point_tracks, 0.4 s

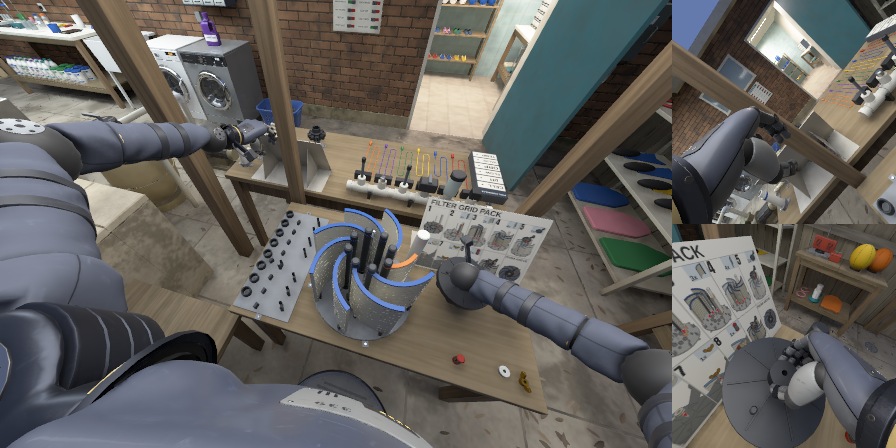R 446 182 753, 6 27 96, 99 10 -8, 36, tips 16 21 124, 21 71 126, 4 73 126, -12 65 122, -28 68 109. L -237 -268 772, 7 16 98, -53 84 -10, 34, tips 15 -22 124, 23 -71 125, 6 -71 126, -10 -40 66, -22 -39 60. Base. Head 18 51. Camera 1584, 0 -63 -78
0: (489.5, 275.8, 0.637)
1: (459.2, 276.2, 0.755)
2: (476.5, 278.1, 0.750)
3: (0.016, 0.021, 0.124)
4: (0.021, 0.071, 0.126)
5: (0.004, 0.073, 0.126)
6: (-0.012, 0.065, 0.122)
7: (-0.028, 0.068, 0.109)
10: (250.9, 124.7, 0.654)
11: (261.9, 151.7, 0.769)
12: (270.7, 138.9, 0.775)
13: (0.015, -0.022, 0.124)
14: (0.023, -0.071, 0.125)
15: (0.006, -0.071, 0.126)
16: (-0.010, -0.040, 0.066)
17: (-0.022, -0.039, 0.060)
base: (0.000, 0.000, 0.000)
head: (0.314, 0.888)

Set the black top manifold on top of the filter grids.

0: (498.1, 251.8, 0.570)
1: (465.1, 257.4, 0.686)
2: (479.0, 258.1, 0.684)
3: (0.017, 0.058, 0.110)
4: (0.020, 0.048, 0.118)
5: (0.005, 0.058, 0.120)
6: (-0.012, 0.064, 0.122)
10: (250.8, 124.8, 0.653)
11: (261.8, 151.7, 0.769)
12: (270.6, 139.0, 0.774)
15: (0.006, -0.071, 0.125)
17: (-0.021, -0.039, 0.059)
